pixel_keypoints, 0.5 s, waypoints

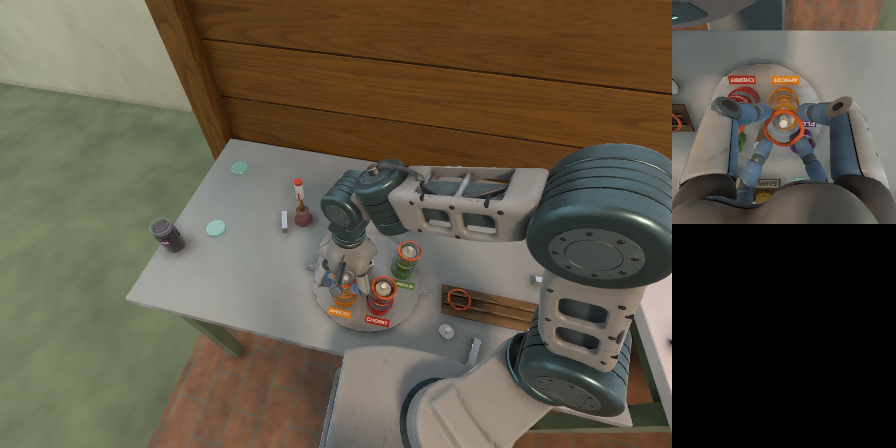R 23 112 677, 0 57 82, -53 -70 48, 53, tips 0 -36 157, 36 0 157, 0 36 157, -36 0 157. Base. Camera 756, 0 -57 -82

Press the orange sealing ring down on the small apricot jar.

R511541528517596527501563521t500501500i500500500m500500500r500500500 B500500500
